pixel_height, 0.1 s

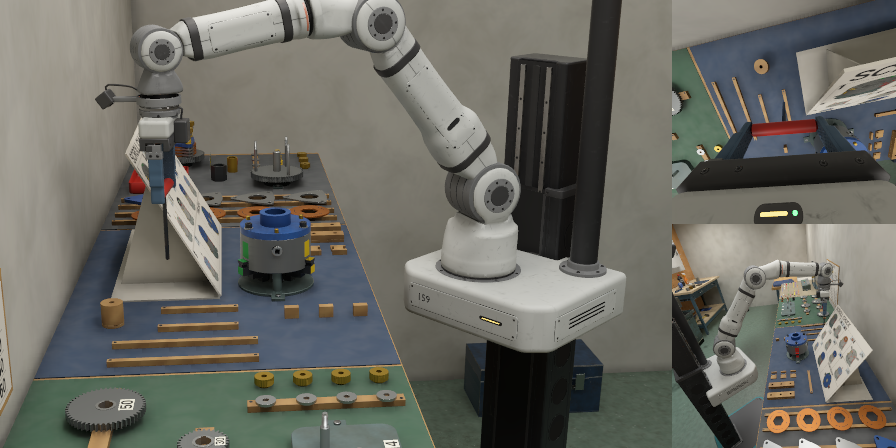R -277 391 1467, 1 100 1, 1 -1 100, 89. Base. Camera 611, 0 29 96, 100 -1 0

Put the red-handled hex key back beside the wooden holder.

R131206195499491501490 B500500500
